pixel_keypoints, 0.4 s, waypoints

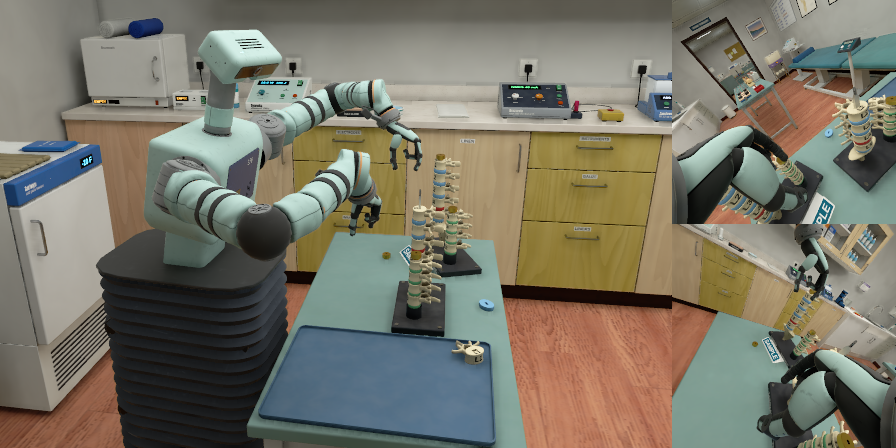R 60 8 1409, -18 84 52, 70 -26 66, 31, tips 13 9 105, 12 69 105, 5 37 62. L 177 -147 1584, -5 99 11, -97 -8 24, 25, tips 12 -14 104, 13 -66 105, 6 -36 62. Base. Camera 724, -1 -93 -36

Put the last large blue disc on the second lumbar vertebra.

R536437496516511495534500498t500499500i500501500m500500499 L571341496557412497578413496t500500500i500500500m500500499 B497480421
